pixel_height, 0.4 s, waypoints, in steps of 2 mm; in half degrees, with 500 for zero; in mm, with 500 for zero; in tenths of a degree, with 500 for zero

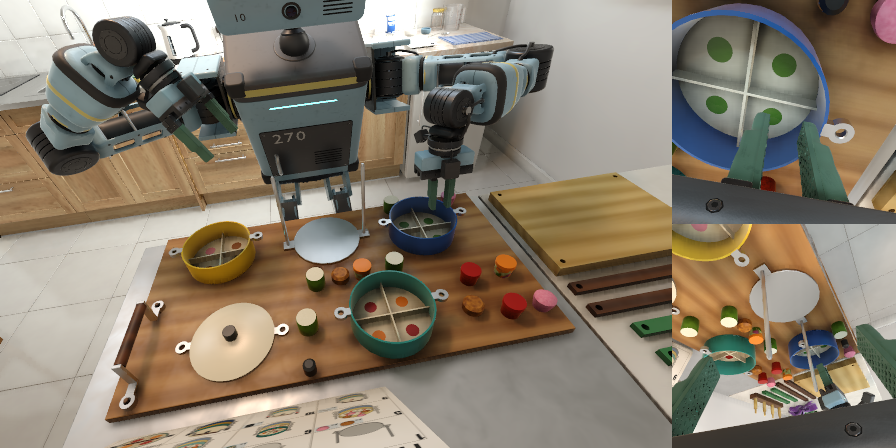R -254 272 586, 51 85 -8, 14 0 99, 110. L 203 454 575, 2 99 -16, 99 0 14, 24. Base. Camera 1410, -5 66 75, 100 7 0

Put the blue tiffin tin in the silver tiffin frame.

R218139569500501501500 L419213459500500500500 B499500500
